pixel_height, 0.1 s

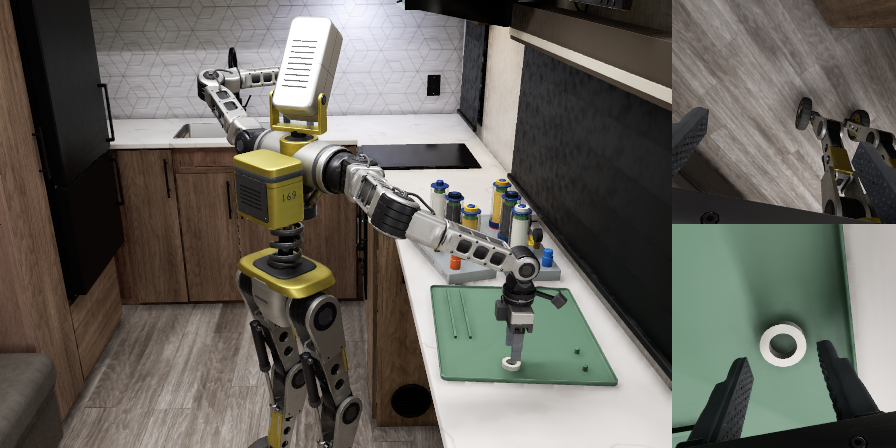R 381 809 1234, 0 100 1, -7 1 -100, 50. L -136 566 2191, 0 100 0, 68 0 -74, 110. Base. Camera 862, -1 38 93, 100 1 0

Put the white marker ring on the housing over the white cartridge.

R512349048500500500500 L298134295
